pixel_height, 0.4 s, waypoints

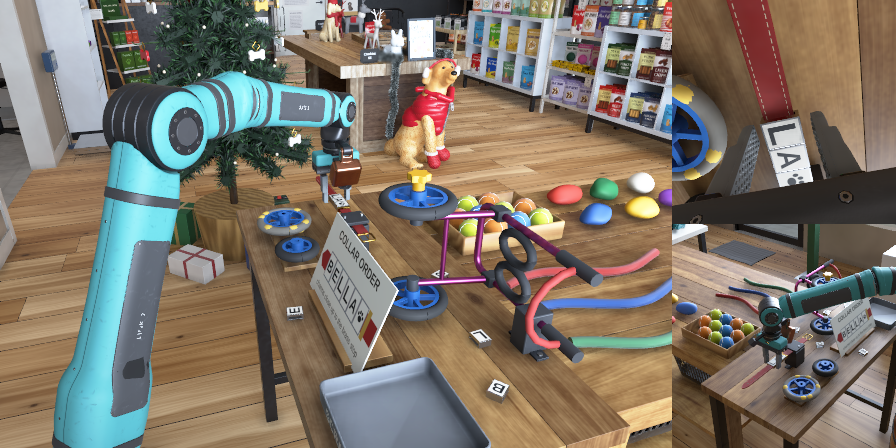R -7 513 1218, 0 100 0, 95 0 30, 48. Camera 598, -1 44 90, 100 1 0

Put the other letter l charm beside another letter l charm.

R335191097500500500500
